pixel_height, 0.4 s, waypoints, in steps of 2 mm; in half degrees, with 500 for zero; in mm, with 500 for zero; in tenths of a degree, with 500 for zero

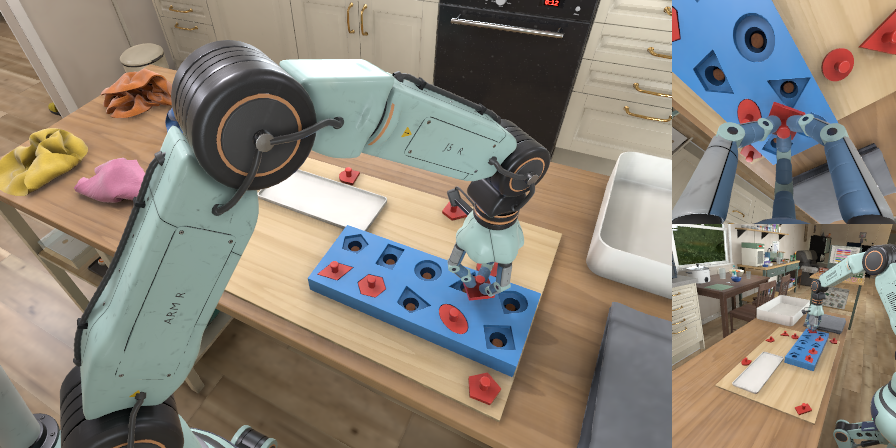R 183 627 466, 0 100 0, 100 0 -8, 9, tips 0 -13 146, 11 6 146, -11 6 146. Base. Camera 1526, -6 71 70, 100 8 0

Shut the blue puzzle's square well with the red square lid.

R500319442499516500491t500504498i495497497m505497497 B500500500
